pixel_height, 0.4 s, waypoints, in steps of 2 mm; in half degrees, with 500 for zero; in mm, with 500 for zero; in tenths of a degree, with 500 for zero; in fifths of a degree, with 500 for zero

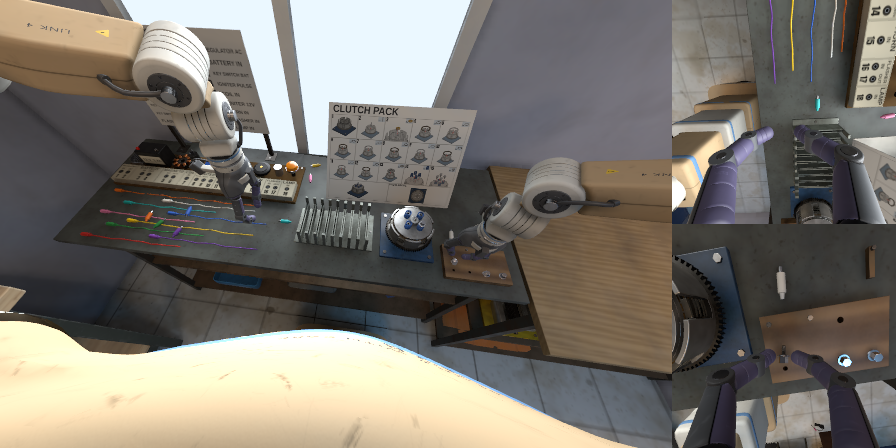R 341 568 261, 4 99 13, 94 0 -34, 17, tips 0 -18 146, 0 16 146. L -196 434 316, 0 100 0, 14 0 99, 23, tips 0 20 146, 0 -20 147. Base. Head 8 57. Camera 1426, 0 84 54, 100 0 0

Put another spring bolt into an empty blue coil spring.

R459257432551500482507t500497500i500505500 L253209496t500500500i500500500 B500500500
